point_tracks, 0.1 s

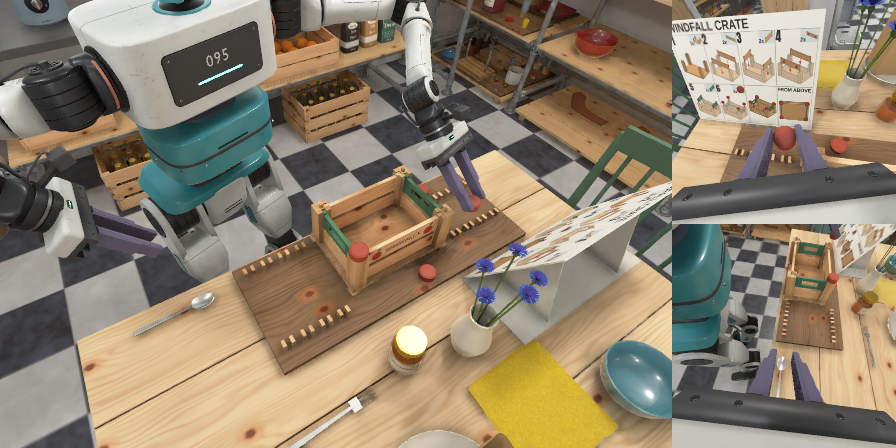R -332 33 697, 48 30 82, 52 66 -54, 27. L 308 -54 879, 51 83 23, -69 55 -47, 40. Base. Camera 801, 1 -64 -77
0: (80.7, 221.3, 0.598)
1: (145.8, 232.6, 0.710)
2: (152.7, 250.8, 0.685)
10: (448.4, 152.2, 0.851)
11: (464.7, 205.9, 0.865)
12: (478.7, 192.0, 0.893)
base: (0.000, 0.000, 0.000)

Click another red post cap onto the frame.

0: (80.8, 221.1, 0.598)
1: (145.9, 232.5, 0.710)
2: (152.8, 250.7, 0.684)
10: (430.4, 150.4, 0.836)
11: (448.3, 203.8, 0.852)
12: (460.6, 192.2, 0.876)
